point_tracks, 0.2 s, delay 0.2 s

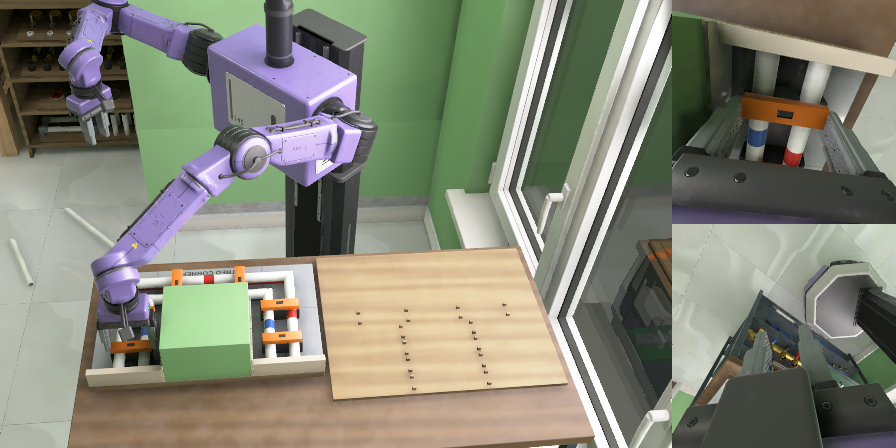R -577 -216 1852, -4 72 69, 59 -54 60, 31. L -422 242 1578, -4 72 69, -99 4 -11, 81. Base. Camera 1349, 4 -72 -69
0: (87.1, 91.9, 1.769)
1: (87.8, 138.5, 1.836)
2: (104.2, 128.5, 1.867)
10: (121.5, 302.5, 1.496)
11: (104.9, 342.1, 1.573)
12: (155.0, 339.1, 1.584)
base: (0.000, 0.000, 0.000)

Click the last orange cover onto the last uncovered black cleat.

0: (86.5, 92.3, 1.767)
1: (87.3, 138.9, 1.835)
2: (103.7, 128.8, 1.866)
10: (121.0, 301.2, 1.492)
11: (107.0, 340.5, 1.570)
12: (152.1, 337.9, 1.580)
